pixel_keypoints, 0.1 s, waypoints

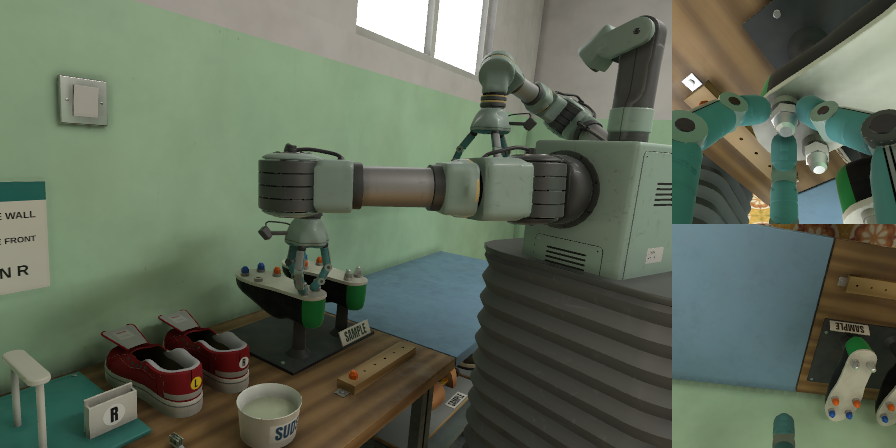R 369 -133 1124, -6 98 17, -86 4 -51, 142, tips 0 -82 147, 71 41 147, -71 41 147. L -67 132 981, -6 98 17, -73 -16 66, 20, tips 0 17 147, 16 -9 147, -16 -9 147. Base. Camera 483, 6 -98 -17

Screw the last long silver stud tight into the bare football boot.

R653345500669420500624417500 L471508500464586500472593500t500497500i496503500m504502500 B500500500
